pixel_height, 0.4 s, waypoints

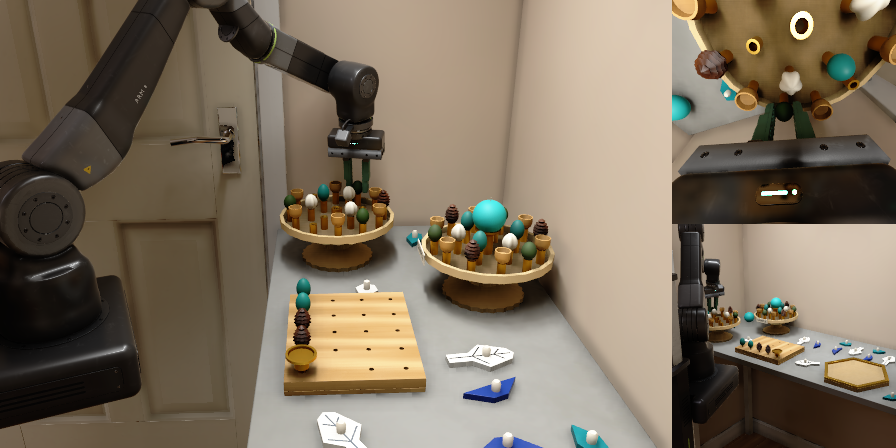R 42 431 1244, 3 99 14, -97 0 23, 23. Base. Camera 559, 0 39 92, 100 1 0

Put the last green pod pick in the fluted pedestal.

R356184128500500500510 B500500500
